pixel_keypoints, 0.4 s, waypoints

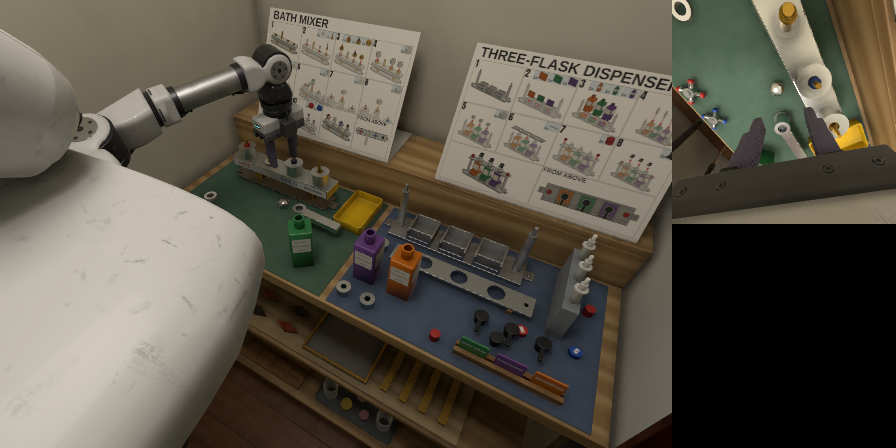R -128 -162 924, 1 71 70, 72 -49 49, 49. Camera 676, -1 -72 -69

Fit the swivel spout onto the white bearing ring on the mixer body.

R457394499456471488467443509
